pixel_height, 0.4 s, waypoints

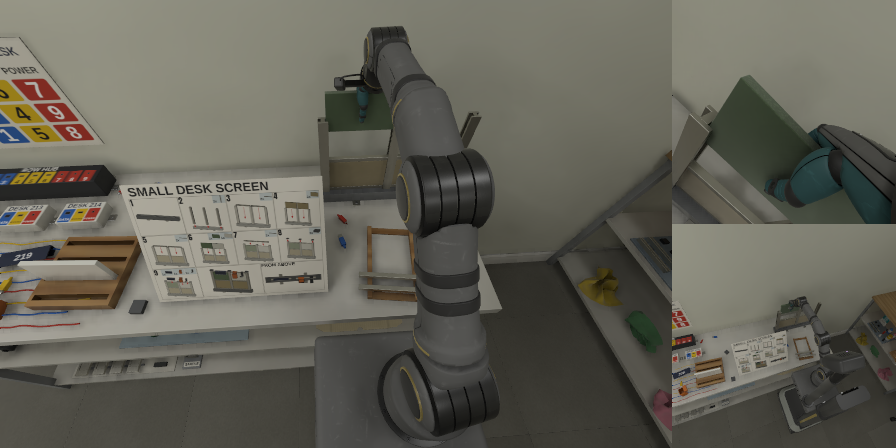R 63 405 626, -3 100 -3, -4 2 100, 8, tips 13 29 104, 18 49 106, 3 50 105. Base. Camera 694, 0 81 59, 100 0 0

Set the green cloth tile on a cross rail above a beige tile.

R359137223499500500492t502509497i499493498m500498499 B500500500
